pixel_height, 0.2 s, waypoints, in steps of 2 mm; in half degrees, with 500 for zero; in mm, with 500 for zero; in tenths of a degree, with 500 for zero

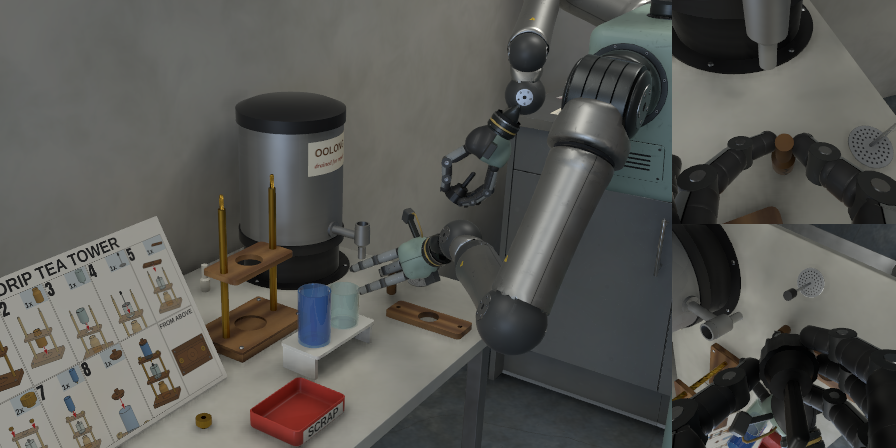R 251 620 1723, -50 86 3, 85 50 -17, 36, tips 0 -24 145, 23 20 146, 0 29 147, -23 16 145. L 125 768 1667, -46 57 69, 83 0 55, 8, tips 0 14 144, 23 -84 142, 0 -12 147, -23 -84 142. Base. Camera 1594, 1 37 93, 100 -1 0

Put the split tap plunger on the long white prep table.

R456191487500500499485t500511497i500495499m500485496r500501500 L392275407500500500492t500496498i500500500m500508498r500500500 B500500500
